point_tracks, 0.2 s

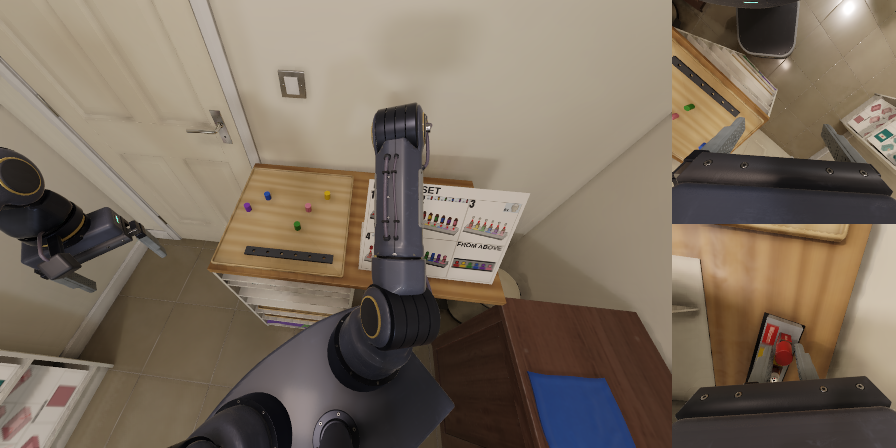R 230 -173 911, 0 57 82, -8 -82 57, 30. L -391 80 450, 0 57 82, -82 47 -33, 110. Base. Head -35 55. Camera 739, 0 -57 -82
0: (403.6, 151.1, 0.813)
1: (397.6, 181.9, 0.897)
2: (394.5, 172.4, 0.925)
10: (65.8, 230.8, 0.352)
11: (84.1, 285.6, 0.429)
12: (161.5, 248.4, 0.472)
base: (0.000, 0.000, 0.000)
head: (-0.615, 0.961)

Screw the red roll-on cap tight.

0: (403.4, 151.1, 0.812)
1: (400.3, 181.3, 0.898)
2: (391.7, 173.2, 0.923)
10: (65.7, 230.9, 0.352)
11: (84.1, 285.6, 0.429)
12: (161.5, 248.3, 0.472)
